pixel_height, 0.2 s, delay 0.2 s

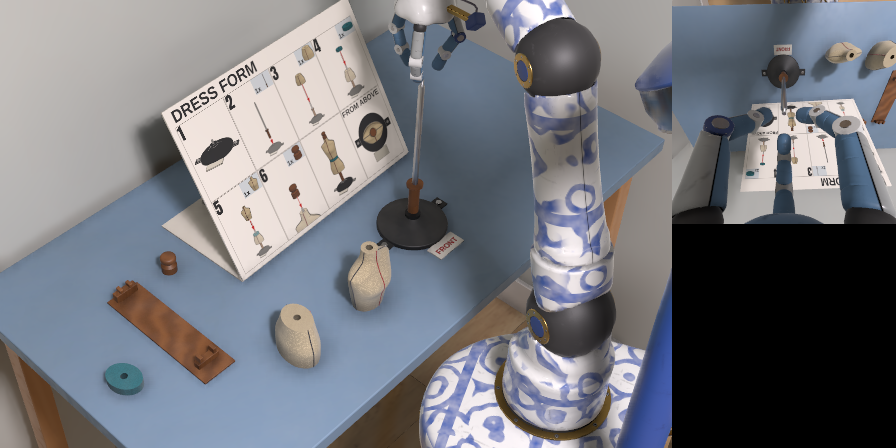R 128 959 1320, 0 100 -1, -96 0 -27, 32, tips 0 -24 147, 21 12 146, -20 12 146. Base. Camera 1288, 0 70 72, 100 0 0

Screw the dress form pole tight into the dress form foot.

R421076308500500500491t500505500i496498500m504498500 B500500500
